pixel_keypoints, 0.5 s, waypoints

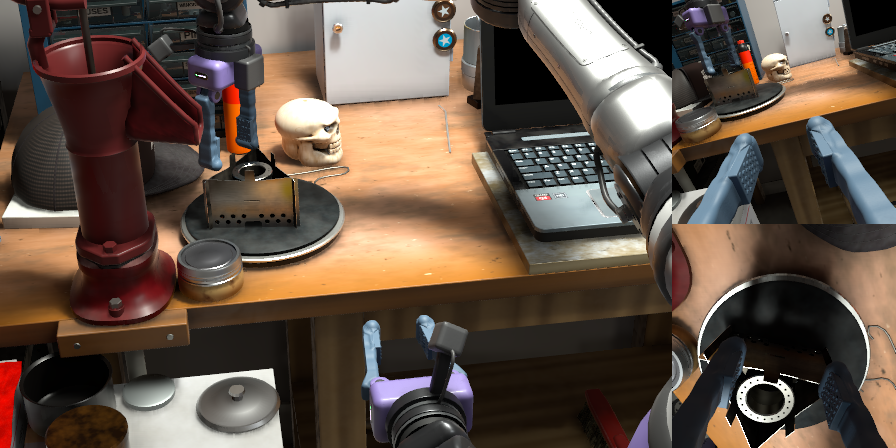R -129 -94 1340, -1 87 49, 55 -40 73, 56. L 61 109 1066, -13 -50 86, 99 -9 10, 35. Camera 701, -3 -86 -51

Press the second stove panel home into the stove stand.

R389229497371388495413354498 L587789500
